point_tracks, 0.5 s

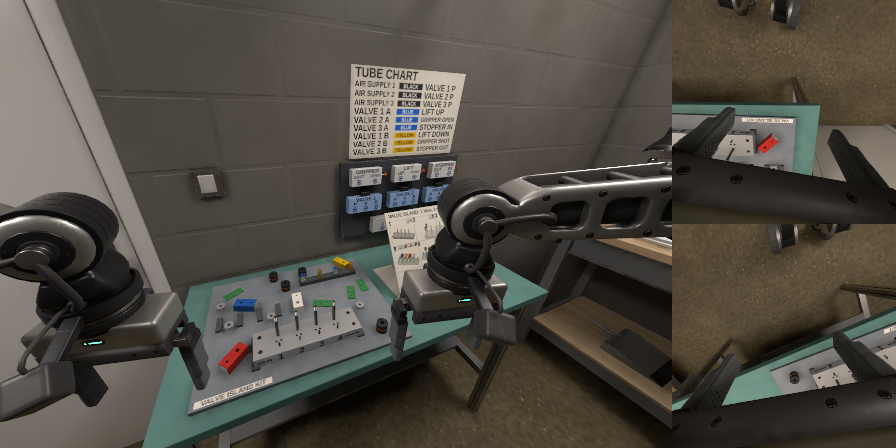R 146 175 327, 0 91 42, -99 6 -13, 110. L -230 198 277, 0 91 42, -99 7 -13, 110. Base. Head -8 25. Camera 1376, 0 -91 -42
0: (453.3, 276.4, 0.276)
1: (475.3, 337.0, 0.336)
2: (392.3, 348.5, 0.319)
10: (106.0, 311.2, 0.226)
11: (88.8, 391.6, 0.268)
12: (204.6, 374.8, 0.285)
base: (0.000, 0.000, 0.000)
head: (-0.147, 0.437)

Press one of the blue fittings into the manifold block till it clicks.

0: (452.5, 276.2, 0.277)
1: (474.8, 336.7, 0.336)
2: (391.9, 348.3, 0.319)
10: (106.3, 310.8, 0.227)
11: (89.1, 391.2, 0.269)
12: (204.5, 374.4, 0.286)
base: (0.135, 0.002, 0.022)
